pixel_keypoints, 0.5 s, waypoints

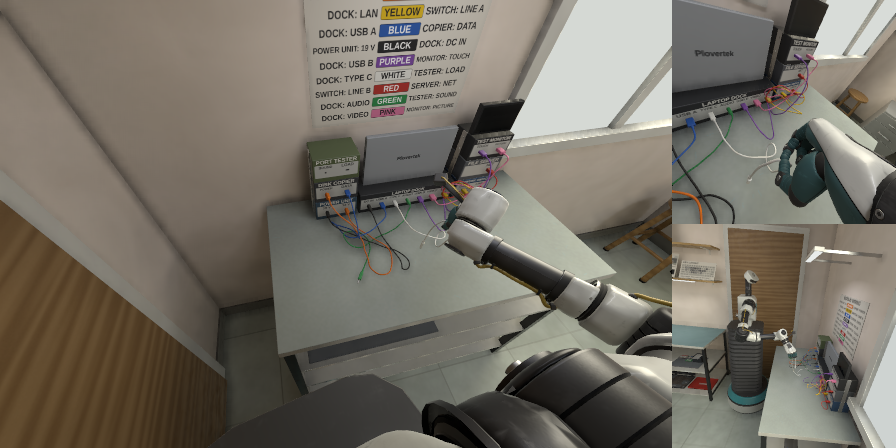R 309 2 735, -21 49 84, 71 -52 48, 0, tips 17 41 106, 20 49 107, 6 45 63, -10 43 56, -22 42 51. Base. Head -21 47. Camera 1499, 0 -68 -73

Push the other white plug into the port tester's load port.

R645538571616564564621559562t504520486i504482485m500500500r500500500l501500501 B500500500 E500500
